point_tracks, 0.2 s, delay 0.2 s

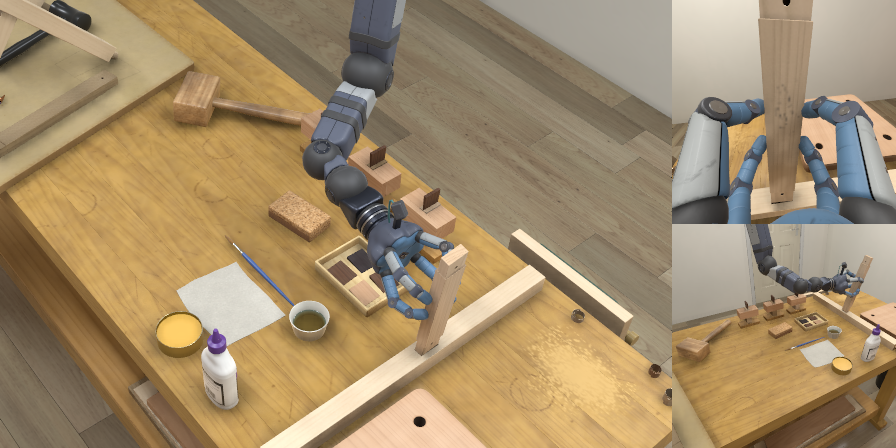R 156 112 1470, 55 70 -46, -62 71 32, 56, tips 0 -37 146, 34 2 146, 1 35 146, -36 -3 146. Base. Camera 1322, 3 -70 -71
0: (390.7, 240.9, 1.525)
1: (451.7, 278.4, 1.457)
2: (419.5, 311.9, 1.482)
3: (0.000, -0.037, 0.146)
4: (0.034, 0.002, 0.146)
5: (0.001, 0.035, 0.146)
6: (-0.036, -0.003, 0.146)
base: (0.000, 0.000, 0.000)

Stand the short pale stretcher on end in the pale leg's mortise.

0: (385.1, 239.7, 1.542)
1: (442.4, 274.8, 1.470)
2: (418.2, 303.4, 1.487)
3: (0.000, -0.027, 0.143)
4: (0.020, -0.009, 0.140)
5: (-0.009, 0.020, 0.141)
6: (-0.020, 0.009, 0.141)
